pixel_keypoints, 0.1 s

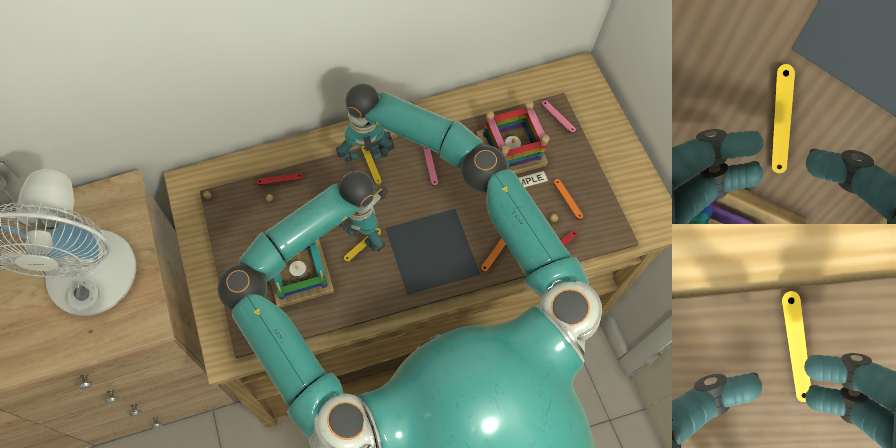R 71 -165 1747, 6 41 91, 97 -23 3, 27, tips 0 -23 130, 12 21 131, -12 22 131. L 59 29 1653, 7 42 91, 68 64 -35, 27, tips 0 23 129, 12 -21 131, -12 -21 131. Base. Camera 1585, -7 -42 -91

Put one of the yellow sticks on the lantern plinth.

R531352506523395505542387506t500500500i500500500m500500500 L527480508537523508522504508t500500500i500500500m500500500 B500500500
